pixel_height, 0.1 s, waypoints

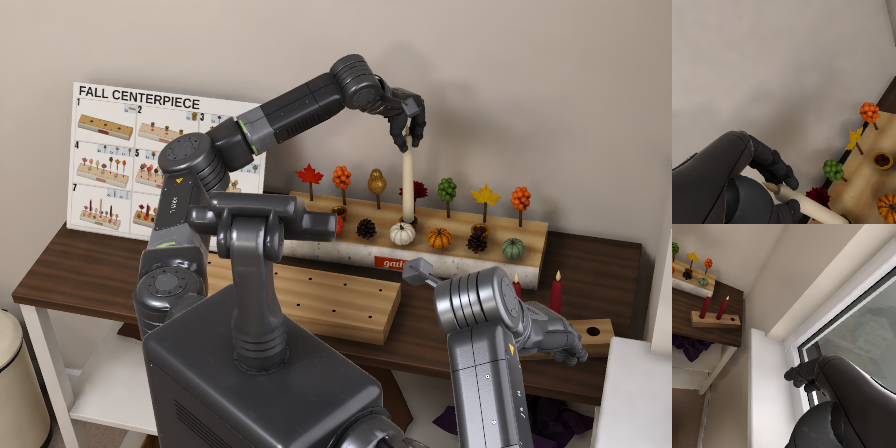R 162 987 908, 0 100 0, 72 0 69, 96, tips 15 -12 123, 21 106 124, 4 106 125, -13 107 122, -28 104 102. L 63 1185 1670, 5 100 6, -64 8 -76, 8, tips 15 -35 124, 24 -56 126, 6 -60 125, -10 -43 56, -22 -42 51. Base. Camera 1446, -4 63 77, 100 6 0

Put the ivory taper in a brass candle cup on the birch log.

R520373460500500500500t500500500i500500500r500500500 L407145253501500500492t502485495i498508497m500507497r500500500l500500500 B500500500
